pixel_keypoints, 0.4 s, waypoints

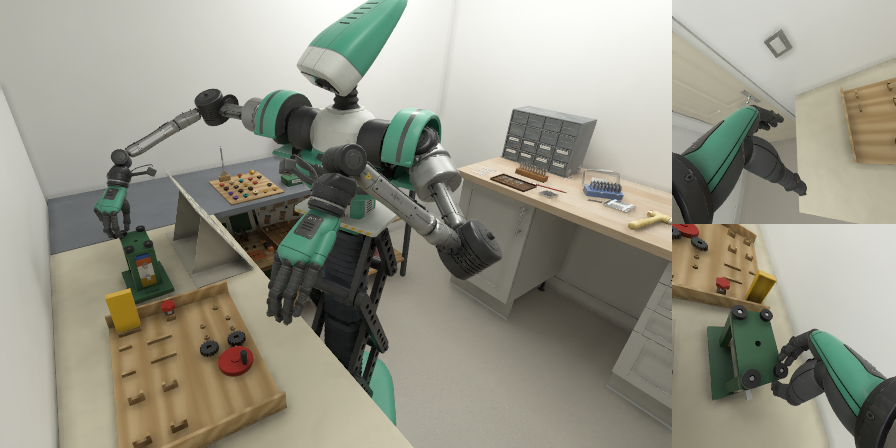R -664 22 1186, -3 87 49, -9 49 -87, 32, tips 15 23 124, 23 70 125, 6 70 125, -10 42 58, -22 41 52. L -61 109 623, -1 88 48, 55 -40 73, 96, tips 15 12 123, 21 -106 124, 4 -106 125, -13 -107 122, -28 -104 102. Base. Camera 1631, 2 -88 -48

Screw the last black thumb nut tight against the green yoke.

R276457500284505492288513507t500500500i500499500m500499500r501499507l501498507 L459502499 B500500500
